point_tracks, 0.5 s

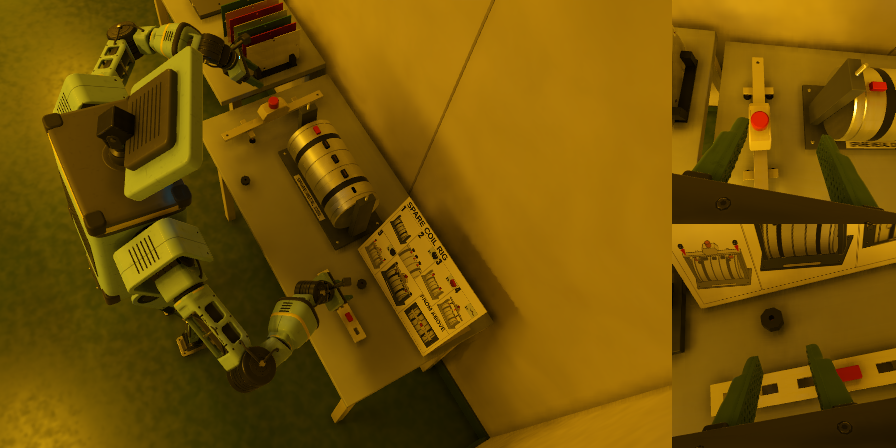R 28 211 1828, 48 7 87, 49 80 -34, 42. L -259 -480 1871, 53 17 83, 31 87 -38, 65. Base. Camera 1826, 9 -43 -90
0: (324.7, 290.8, 1.723)
1: (338.9, 281.5, 1.838)
2: (348.6, 298.0, 1.817)
10: (229.8, 59.8, 1.771)
11: (258.6, 85.0, 1.855)
12: (251.8, 64.9, 1.887)
base: (0.000, 0.000, 0.000)

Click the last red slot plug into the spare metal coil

0: (330.7, 315.2, 1.725)
1: (344.8, 304.2, 1.840)
2: (354.5, 320.9, 1.818)
10: (229.9, 59.8, 1.771)
11: (258.6, 85.0, 1.855)
12: (251.8, 64.9, 1.887)
